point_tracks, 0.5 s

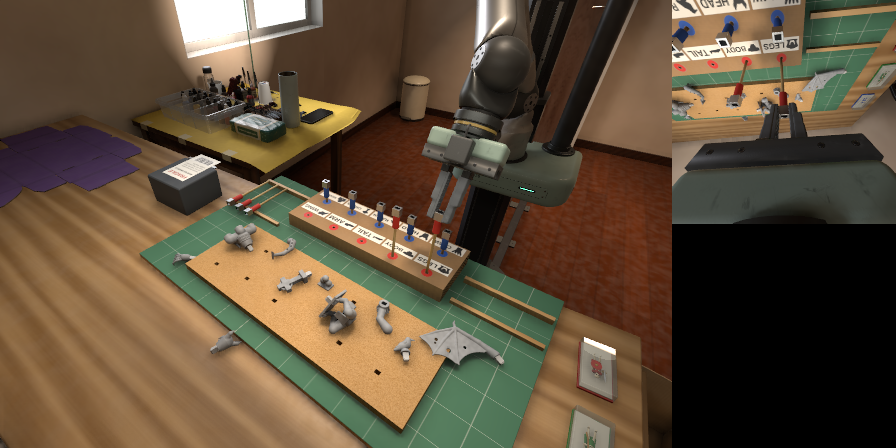R 163 -17 547, -31 93 22, 79 38 -48, 13. Base. Camera 491, 0 -79 -61
0: (470.3, 136.6, 0.521)
1: (430.0, 208.2, 0.556)
2: (450.1, 216.0, 0.539)
base: (0.000, 0.000, 0.000)

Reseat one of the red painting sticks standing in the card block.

0: (468.6, 144.7, 0.529)
1: (432.7, 216.4, 0.560)
2: (444.7, 221.2, 0.550)
